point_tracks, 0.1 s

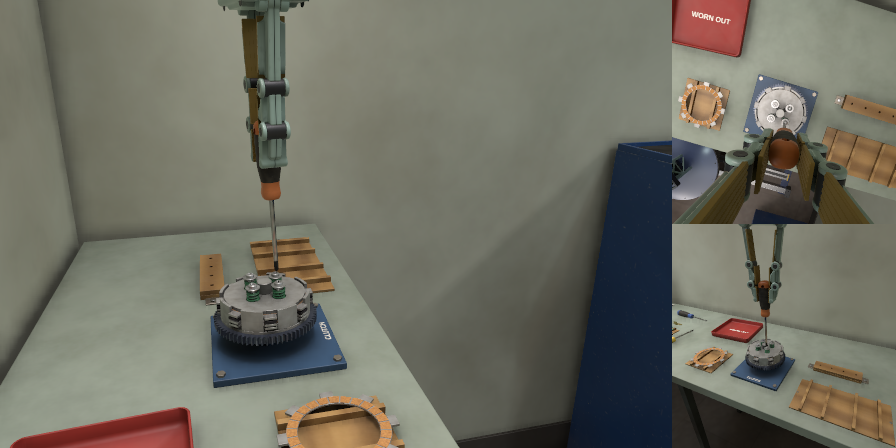R -85 -99 667, 1 95 32, -38 -29 88, 31. Base. Camera 395, 0 -95 -32
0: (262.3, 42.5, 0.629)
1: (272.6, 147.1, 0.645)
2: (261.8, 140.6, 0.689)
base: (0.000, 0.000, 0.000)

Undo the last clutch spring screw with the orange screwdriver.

0: (261.7, 41.5, 0.630)
1: (264.7, 145.7, 0.648)
2: (267.8, 139.9, 0.687)
